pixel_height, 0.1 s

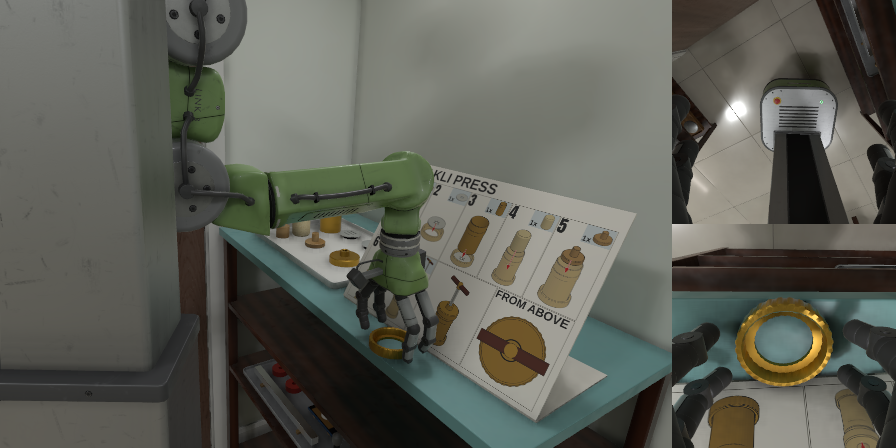R 113 385 669, 4 100 8, -58 -4 81, 86, tips 19 -53 147, 18 49 147, -18 49 147, -18 -49 147. L -381 124 911, 0 100 0, 100 0 5, 126, tips 18 74 147, 18 -74 147, -18 -74 147, -18 74 147. Base. Camera 411, 2 29 96, 100 -5 0

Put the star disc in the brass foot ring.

R394318051500500500497t500503499i500500500m500500500r500500500 L135135287500500500500 B500500500
